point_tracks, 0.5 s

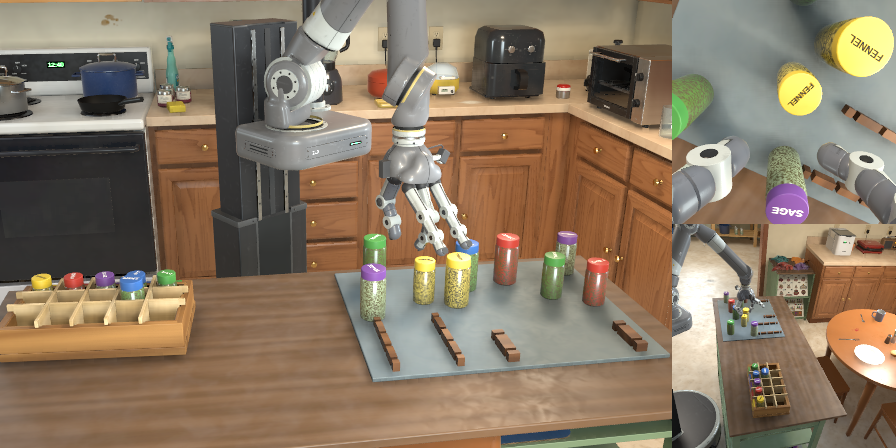R 135 19 1411, 2 95 31, 58 25 -78, 49, tips 0 -38 176, 30 123 159, 0 35 178, -30 125 157. Base. Camera 660, 0 -94 -35
0: (407.3, 171.4, 1.374)
1: (394.7, 228.3, 1.438)
2: (418.8, 237.7, 1.384)
3: (0.000, -0.038, 0.176)
4: (0.030, 0.123, 0.159)
5: (0.000, 0.035, 0.178)
6: (-0.030, 0.125, 0.157)
base: (0.000, 0.000, 0.000)

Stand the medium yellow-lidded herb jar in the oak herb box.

0: (426.8, 174.9, 1.384)
1: (413.8, 231.2, 1.449)
2: (438.5, 240.8, 1.394)
4: (0.030, 0.125, 0.156)
